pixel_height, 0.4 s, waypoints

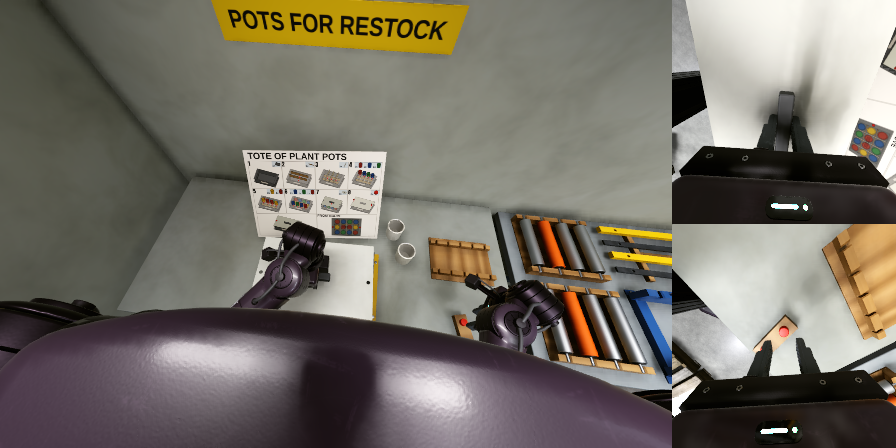R 365 663 98, -1 100 1, 61 0 79, 34. L -62 625 203, 0 100 0, 10 0 100, 19. Base. Camera 752, 0 86 50, 100 0 0

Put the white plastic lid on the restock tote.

R474318089500500500501 L315274128500504500481 B500500500
